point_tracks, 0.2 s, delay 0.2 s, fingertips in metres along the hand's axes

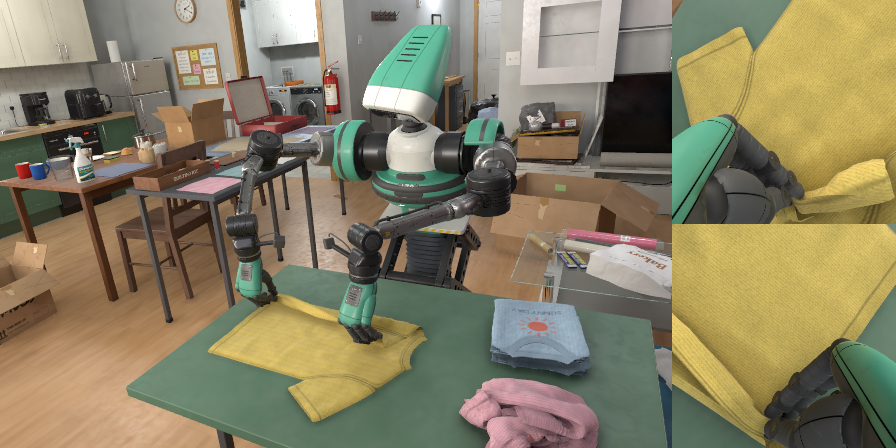R -166 187 1251, 38 47 80, -29 88 -37, 0, tips 16 40 125, 22 53 126, 6 52 126, -13 47 122, -27 49 110. L 67 231 1039, 41 67 62, 56 -72 41, 0, tips 10 -50 122, 22 -49 125, 2 -55 128, -12 -46 122, -27 -49 110. Base. Camera 628, -9 -94 -34
0: (247.0, 277.3, 1.155)
1: (272.7, 291.0, 1.255)
2: (270.1, 298.2, 1.247)
3 thumb: (0.016, 0.040, 0.125)
4 index: (0.022, 0.053, 0.126)
5 middle: (0.006, 0.052, 0.126)
6 ring: (-0.013, 0.047, 0.122)
7 little: (-0.027, 0.049, 0.110)
10: (343.8, 297.8, 0.965)
11: (368.2, 326.1, 1.043)
12: (363.3, 333.5, 1.035)
13 thumb: (0.010, -0.050, 0.122)
14 index: (0.022, -0.049, 0.125)
15 middle: (0.002, -0.055, 0.128)
16 ring: (-0.012, -0.046, 0.122)
17 little: (-0.027, -0.049, 0.110)
base: (0.000, 0.000, 0.000)

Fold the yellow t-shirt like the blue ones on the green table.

0: (245.4, 281.7, 1.152)
1: (271.9, 292.8, 1.253)
2: (269.5, 300.1, 1.246)
3 thumb: (0.022, 0.087, 0.095)
4 index: (0.018, 0.024, 0.111)
5 middle: (0.005, 0.038, 0.118)
6 ring: (-0.012, 0.048, 0.122)
10: (340.3, 308.2, 0.962)
11: (366.7, 334.9, 1.039)
12: (361.5, 342.5, 1.032)
13 thumb: (0.022, -0.089, 0.097)
14 index: (0.018, -0.023, 0.111)
15 middle: (0.006, -0.035, 0.117)
